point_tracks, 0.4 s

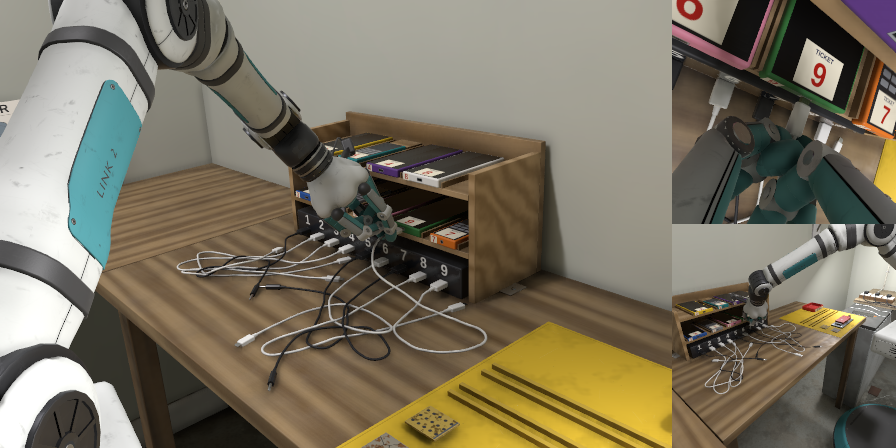R 73 16 1037, 66 66 35, 21 29 -93, 5, tips 0 -5 143, -21 7 91, 7 11 148, 13 2 116, 11 -9 115. Base. Camera 459, -7 -94 -34
0: (331.0, 180.9, 0.994)
1: (379.4, 230.6, 1.048)
2: (383.7, 235.3, 1.025)
3: (0.000, -0.005, 0.143)
4: (-0.021, 0.007, 0.091)
5: (0.007, 0.011, 0.148)
6: (0.013, 0.002, 0.116)
7: (0.011, -0.009, 0.115)
base: (0.000, 0.000, 0.000)

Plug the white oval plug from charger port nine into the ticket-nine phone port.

0: (333.7, 181.1, 0.997)
1: (382.2, 230.9, 1.049)
2: (385.9, 234.9, 1.030)
3: (0.000, 0.004, 0.137)
4: (-0.020, 0.007, 0.093)
5: (0.006, 0.008, 0.146)
6: (0.013, -0.003, 0.112)
7: (0.013, -0.006, 0.110)
